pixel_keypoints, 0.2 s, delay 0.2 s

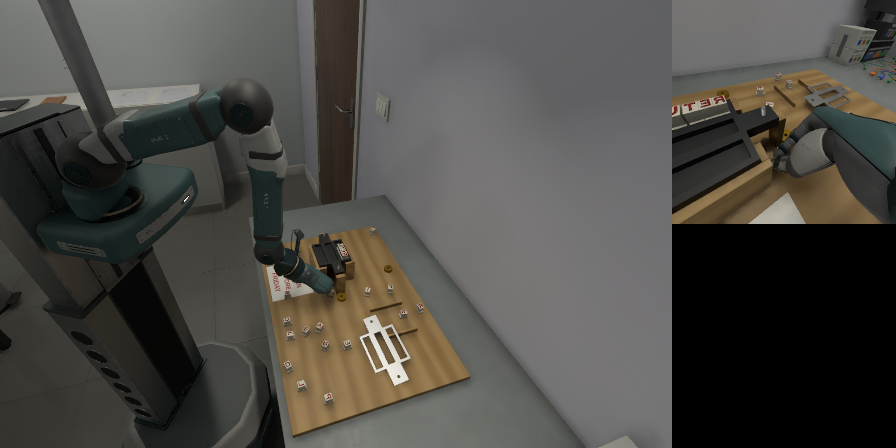R -26 186 962, 21 38 90, 79 47 -39, 0, tips 15 38 125, 17 51 125, 7 44 71. Base. Camera 773, 1 -79 -61

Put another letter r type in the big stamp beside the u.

R477581494486592495491598495t500503499i500499500m500500500 B500500500
